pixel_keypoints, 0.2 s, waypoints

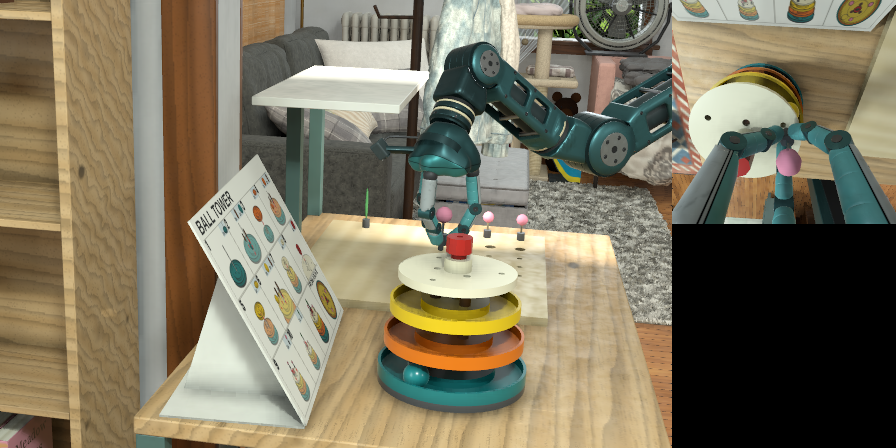R 149 14 1395, -3 96 27, 56 -21 80, 9, tips 0 -9 152, 13 7 152, -13 8 153. Base. Camera 585, 3 -96 -27

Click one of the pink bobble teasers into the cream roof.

R605392499599517502605512497t499505498i484497492m520491488 B500500500
